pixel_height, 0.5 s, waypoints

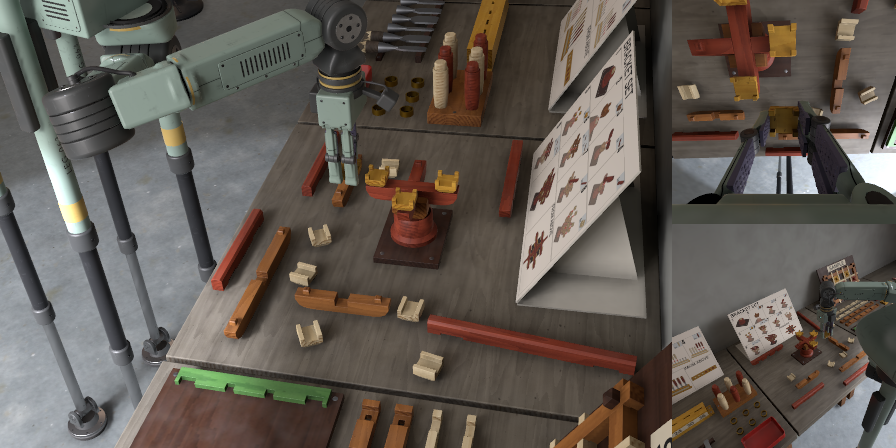R -45 757 1127, -1 100 0, -30 0 -95, 33. Base. Camera 939, -5 61 79, 100 8 0

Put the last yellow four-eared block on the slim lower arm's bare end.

R402139178499496499467
